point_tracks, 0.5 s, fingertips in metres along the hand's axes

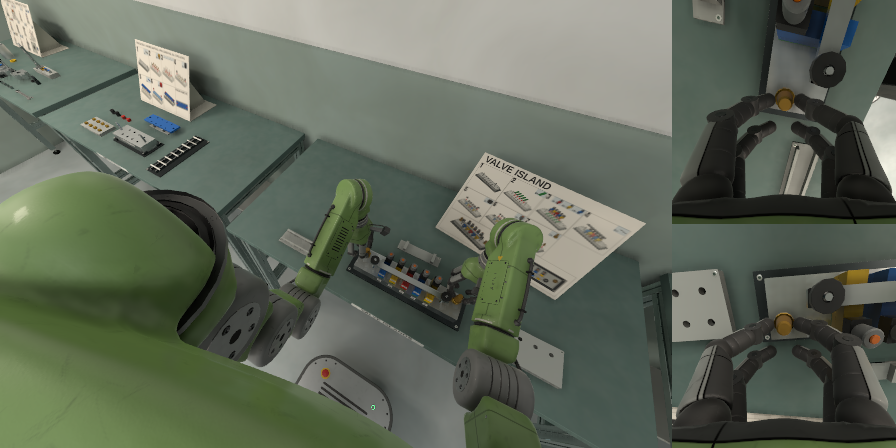R 370 202 728, -10 68 73, -83 -46 32, 21, tips 18 -18 146, 18 19 147, -18 17 146, -18 -17 147. L 87 81 813, 17 61 77, -36 77 -53, 20, tips 19 18 146, 18 -18 147, -18 -17 146, -18 17 146. Base. Camera 784, 0 -57 -82
0: (482.5, 269.5, 0.641)
1: (467.6, 295.4, 0.722)
2: (453.9, 287.9, 0.735)
3 thumb: (0.018, -0.018, 0.146)
4 index: (0.018, 0.019, 0.147)
5 middle: (-0.018, 0.017, 0.146)
6 ring: (-0.018, -0.017, 0.147)
10: (357.8, 225.8, 0.720)
11: (359.5, 252.8, 0.803)
12: (363.2, 242.8, 0.824)
13 thumb: (0.019, 0.018, 0.146)
14 index: (0.018, -0.018, 0.147)
15 middle: (-0.018, -0.017, 0.146)
16 ring: (-0.018, 0.017, 0.146)
base: (0.000, 0.000, 0.000)

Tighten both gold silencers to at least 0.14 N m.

0: (478.9, 268.0, 0.644)
1: (466.4, 293.2, 0.726)
2: (452.3, 288.4, 0.734)
6 ring: (-0.018, -0.018, 0.147)
10: (357.1, 228.1, 0.716)
11: (360.3, 254.2, 0.800)
12: (361.6, 243.6, 0.822)
15 middle: (-0.018, -0.017, 0.147)
16 ring: (-0.018, 0.018, 0.146)
